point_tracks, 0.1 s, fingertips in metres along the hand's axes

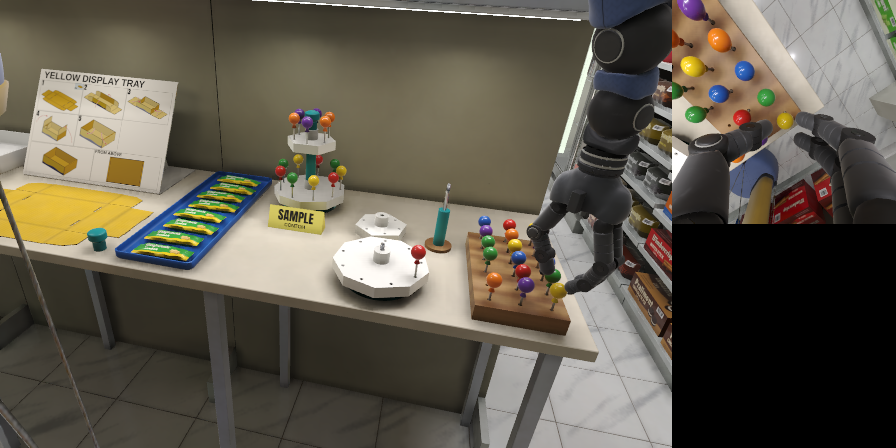R 374 78 725, -5 88 47, 60 40 -70, 28, tips 0 -27 176, 15 24 178, -15 24 178. Base. Camera 464, 5 -88 -46
0: (585.7, 204.8, 0.669)
1: (549.0, 263.9, 0.742)
2: (577.1, 278.0, 0.708)
3 thumb: (0.000, -0.027, 0.176)
4 index: (0.015, 0.024, 0.178)
5 middle: (-0.015, 0.024, 0.178)
base: (0.000, 0.000, 0.000)

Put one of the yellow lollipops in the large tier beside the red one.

0: (582.5, 211.8, 0.674)
1: (546.4, 269.8, 0.747)
2: (574.0, 283.9, 0.714)
3 thumb: (0.000, -0.026, 0.177)
